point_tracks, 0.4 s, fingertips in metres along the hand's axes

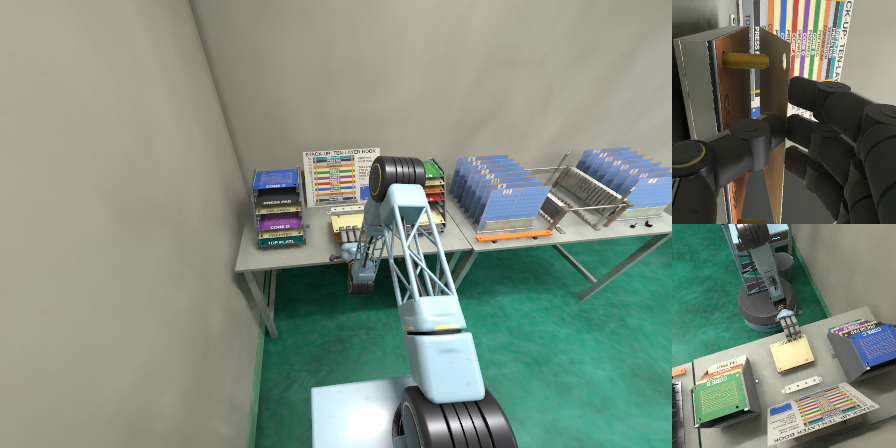R 55 36 1122, -13 -70 71, 1 -71 -70, 0, tips 0 -9 174, 30 8 177, 0 8 177, -30 8 177. Base. Head -6 43. Camera 877, 0 -73 -68
0: (351.6, 251.3, 1.037)
1: (346.9, 232.4, 1.129)
2: (347.1, 229.4, 1.115)
3 thumb: (0.000, -0.009, 0.174)
4 index: (0.030, 0.008, 0.177)
5 middle: (0.000, 0.008, 0.177)
6 ring: (-0.030, 0.008, 0.177)
base: (0.000, 0.000, 0.000)
head: (-0.110, 0.751)

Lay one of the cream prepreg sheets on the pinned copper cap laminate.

0: (351.7, 251.0, 1.032)
1: (346.9, 233.8, 1.130)
2: (347.0, 230.6, 1.117)
3 thumb: (0.000, 0.012, 0.163)
4 index: (0.030, -0.008, 0.170)
5 middle: (0.000, -0.011, 0.167)
6 ring: (-0.030, -0.006, 0.171)
head: (-0.109, 0.752)
